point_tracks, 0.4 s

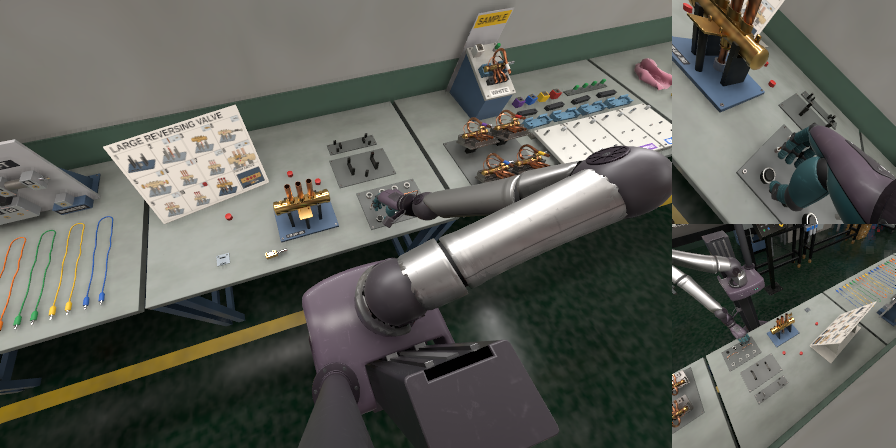R 165 -41 885, -3 42 91, -53 -77 34, 33, tips 15 23 124, 21 71 125, 4 71 125, -13 71 122, -28 73 109. Base. Camera 823, 0 -46 -89
0: (388.7, 193.9, 0.777)
1: (385.4, 217.3, 0.876)
2: (376.6, 206.2, 0.894)
3: (0.015, 0.023, 0.124)
4: (0.021, 0.071, 0.125)
5: (0.004, 0.071, 0.125)
6: (-0.013, 0.071, 0.122)
7: (-0.028, 0.073, 0.109)
base: (0.000, 0.000, 0.000)

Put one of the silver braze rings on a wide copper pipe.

0: (388.1, 194.8, 0.781)
1: (385.2, 218.0, 0.880)
2: (376.5, 207.0, 0.899)
3: (0.015, 0.022, 0.124)
4: (0.021, 0.070, 0.126)
6: (-0.013, 0.072, 0.122)
7: (-0.028, 0.073, 0.110)
